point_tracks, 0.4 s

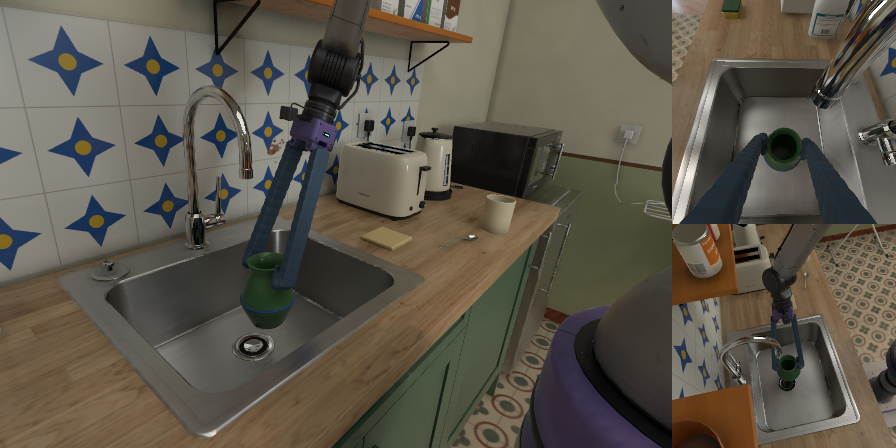R -137 89 769, -32 94 11, -67 -31 68, 81. Camera 567, 6 -93 -37
0: (285.9, 210.9, 0.756)
1: (281.8, 276.7, 0.735)
2: (254.6, 257.5, 0.803)

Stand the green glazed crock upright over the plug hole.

0: (271.7, 238.0, 0.768)
1: (265.5, 302.4, 0.751)
2: (241.7, 282.8, 0.811)
